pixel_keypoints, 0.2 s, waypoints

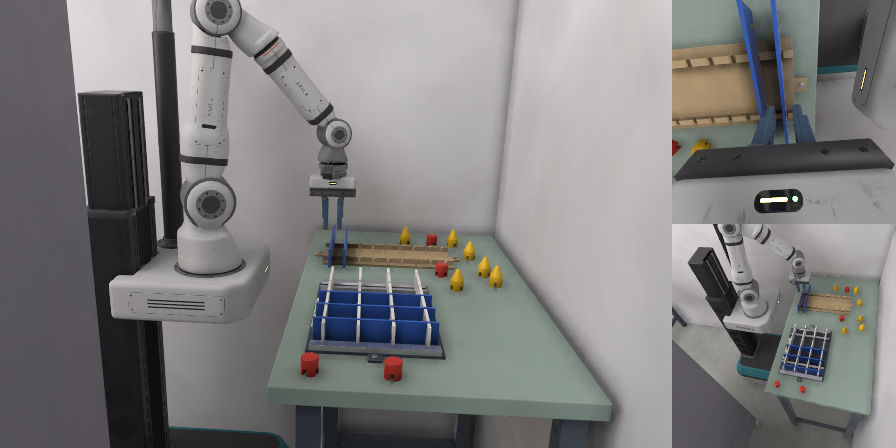R -8 -1 1408, -2 96 27, -100 -3 5, 22. Camera 458, 2 -96 -27

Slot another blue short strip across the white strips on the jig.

R496443499504513499487513499
